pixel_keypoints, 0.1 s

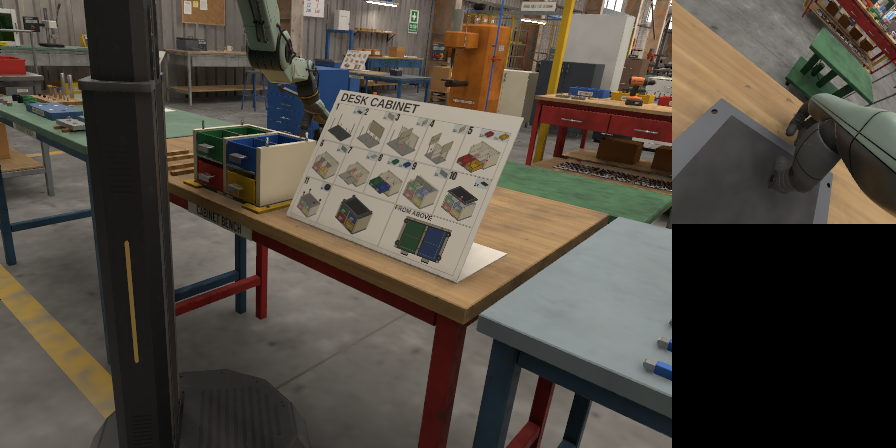R -83 -266 1758, -19 96 20, 65 -3 76, 25, tips 22 26 129, 22 87 130, 8 52 90, -13 49 80. Base. Camera 1233, 6 -94 -34

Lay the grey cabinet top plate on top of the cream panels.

R480337500471388502477389498i500499500m500499500r500500500 B500500500
